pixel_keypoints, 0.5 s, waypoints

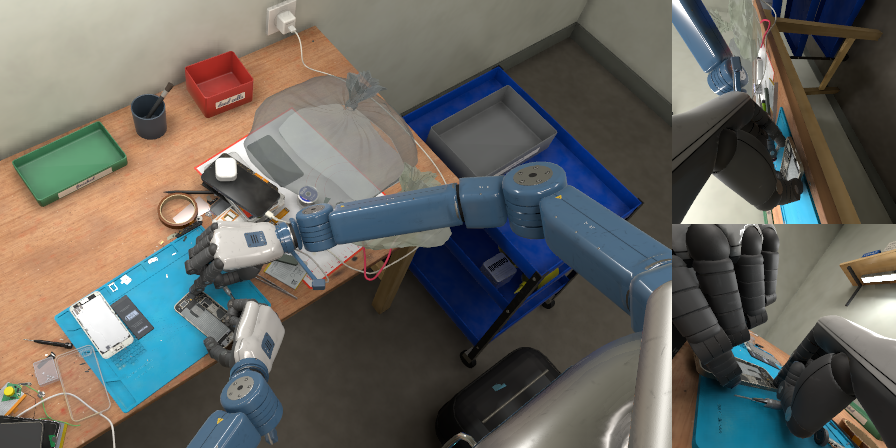R -283 128 1416, -74 53 42, -59 -20 -79, 0, tips 30 63 114, 24 68 177, 9 62 106, -14 57 94, -31 55 85. L -216 207 1380, -67 -10 74, -61 64 -47, 38, tips 20 -24 176, 21 -105 178, 9 -62 94, -14 -59 84, -30 -58 76. Camera 1323, 13 -51 -85

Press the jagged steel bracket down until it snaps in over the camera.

R399545503364594500357593500t500500501i499501500m500500500r500499501l500500500 L427674501383666504398643499t502494499i501506499m500500500r499500500l501500500
